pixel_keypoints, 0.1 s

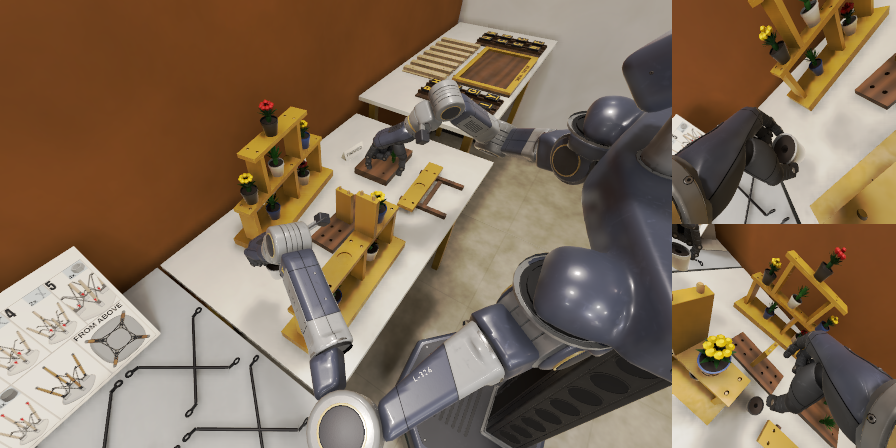R 130 -151 913, -1 68 74, -94 -26 22, 44, tips 14 6 124, 15 87 126, 6 43 74, -10 40 65, -22 39 59. L -146 100 811, 2 67 75, 67 54 -50, 25, tips 15 -18 124, 15 -72 125, 6 -45 63, -10 -43 56, -22 -42 51. Base. Camera 846, -2 -67 -74

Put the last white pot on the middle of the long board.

R554353553558414547540405550t500500500i500500500m500500500r500501501l500500500 L449498485460555491452544482t501488498i501511498m500500500r500500500l500500500 B500500500
